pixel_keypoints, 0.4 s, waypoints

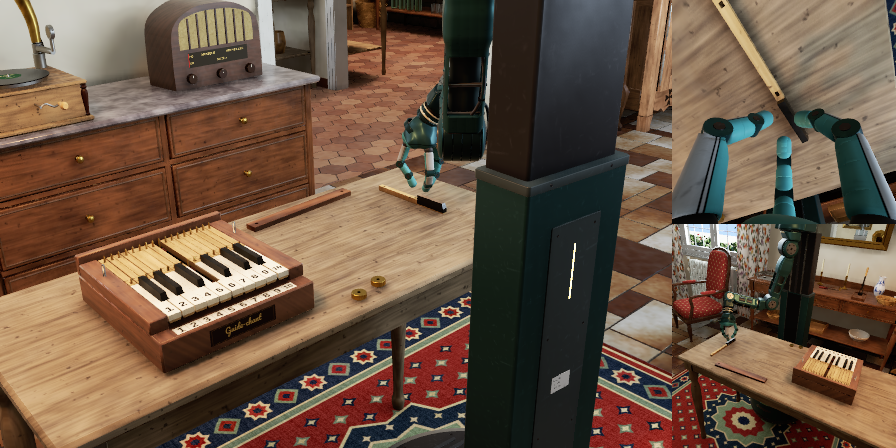R 205 -98 1751, 3 92 40, 94 11 -32, 29, tips 0 -23 152, 20 11 152, -20 11 152. Base. Camera 680, -3 -92 -40

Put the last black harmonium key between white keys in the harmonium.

R586385508574456509598459507t500499500i500500500m501500500 B500500500
